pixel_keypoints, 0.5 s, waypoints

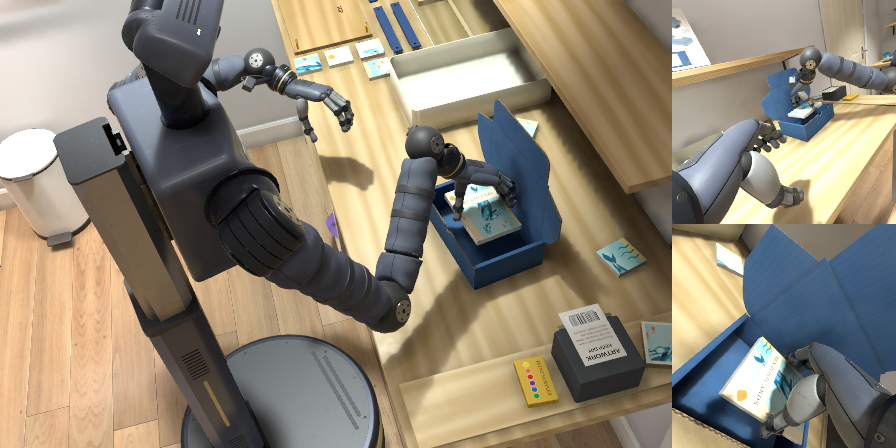R 299 -37 1517, 21 79 57, 93 -35 14, 96, tips 15 -8 124, 21 103 125, 4 102 126, -13 98 121, -28 98 106. L -16 -208 1657, 40 88 27, -83 22 52, 70, tips 15 -4 124, 21 -89 125, 4 -89 125, -13 -90 122, -27 -91 109. Base. Camera 2030, -13 -65 -75

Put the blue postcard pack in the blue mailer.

R639433534623515534665490532t501518503i500488503m500495500r500500500l500501500 L470287500t500499500i500500500m500500500r500500500l500500500
